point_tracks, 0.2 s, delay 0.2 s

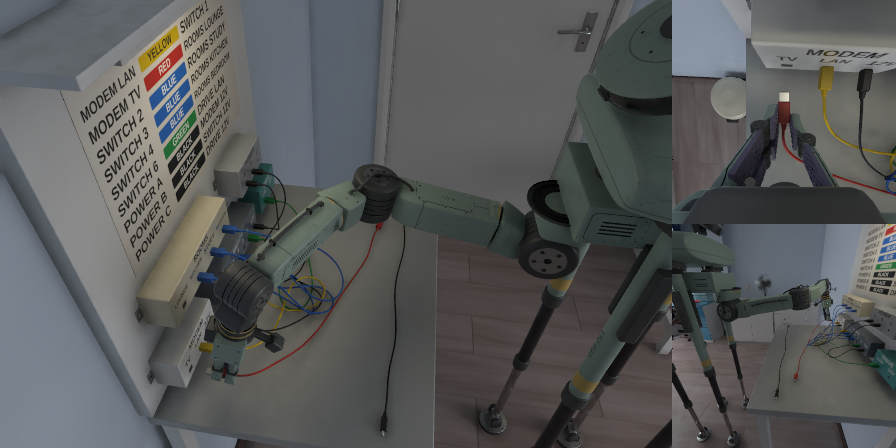R -205 271 907, -26 70 67, 12 -66 74, 14. Base. Camera 894, 0 -75 -67
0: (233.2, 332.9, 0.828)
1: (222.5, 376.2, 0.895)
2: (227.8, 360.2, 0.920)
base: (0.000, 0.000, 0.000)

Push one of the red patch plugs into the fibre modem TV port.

0: (222.5, 332.8, 0.831)
1: (213.5, 371.9, 0.904)
2: (217.2, 362.6, 0.919)
